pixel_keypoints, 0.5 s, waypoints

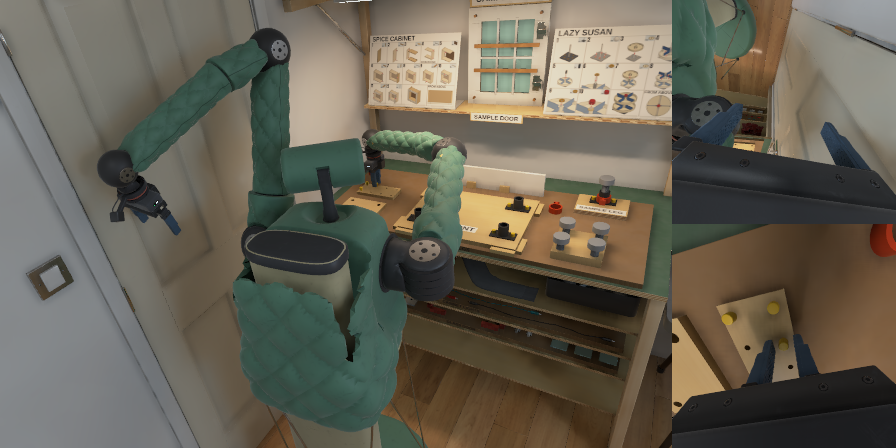R 184 -188 2087, 14 85 51, 54 -50 68, 27. L -472 -1 1229, 16 61 77, -88 -27 40, 110. Base. Camera 991, -14 -85 -51

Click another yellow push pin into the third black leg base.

R537400499538438504541435495 L302454500 B500500500
